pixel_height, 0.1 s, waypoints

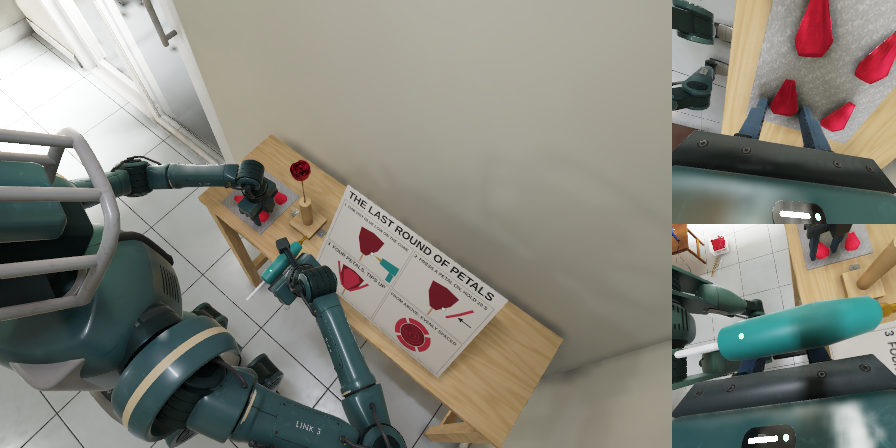R -140 908 341, -46 80 39, 65 0 76, 45. L -223 1044 577, -2 100 1, 55 0 84, 45. Base. Camera 1062, -1 89 46, 100 1 0

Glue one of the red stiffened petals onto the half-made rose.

R280274155500499500499 L263216011501499499500 B500500500
